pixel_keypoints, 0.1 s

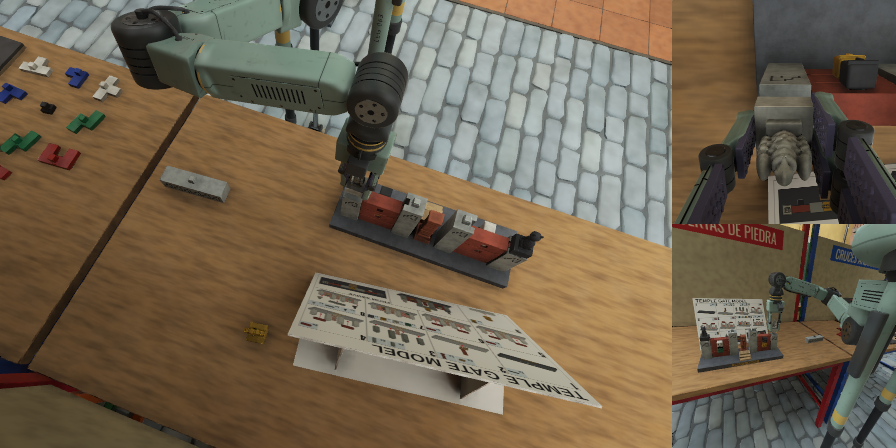R 41 -81 681, -5 36 93, 94 33 -8, 35. Base. Camera 761, 5 -36 -93

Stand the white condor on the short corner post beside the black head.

R528385503509431502531443503 B500500500
